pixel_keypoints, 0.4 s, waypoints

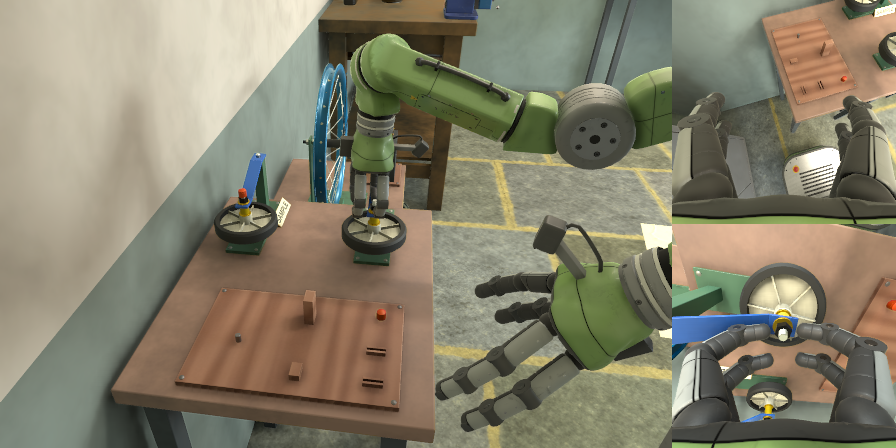R 52 -27 890, -7 83 56, 3 56 -83, 25, tips 19 -21 130, 18 21 131, -18 20 131, -18 -20 130. L 141 120 490, -65 43 63, 44 -47 77, 126, tips 18 74 147, 18 -74 147, -18 -74 147, -18 74 147. Base. Camera 1333, -1 -83 -56

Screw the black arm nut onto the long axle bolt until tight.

R537386493523477477542488498t500501500i500499500m500500500r500500500 L763622500658616500625764500 B500500500
